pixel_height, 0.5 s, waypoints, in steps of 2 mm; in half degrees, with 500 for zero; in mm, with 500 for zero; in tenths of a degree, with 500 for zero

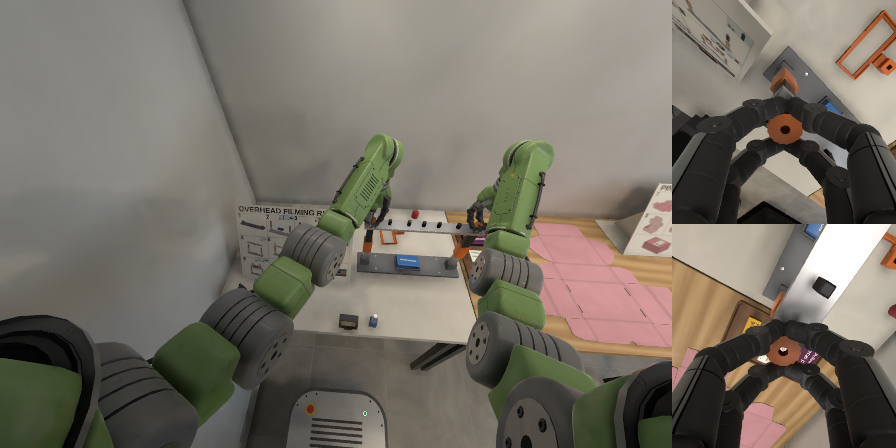R 454 589 478, 1 100 0, -45 0 89, 0, tips 19 -6 146, 18 7 146, -18 4 146, -18 -4 146. L 115 592 502, 0 100 0, 78 0 63, 0, tips 19 9 145, 18 -5 146, -18 -5 145, -18 5 147. Base. Camera 1666, 0 77 63, 100 0 0

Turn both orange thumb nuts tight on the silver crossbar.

R478224538501624500500t499511495i500484493m500483491r500515492 L371219537500625499500t500492497i500516492m500513493r500483491 B500500500
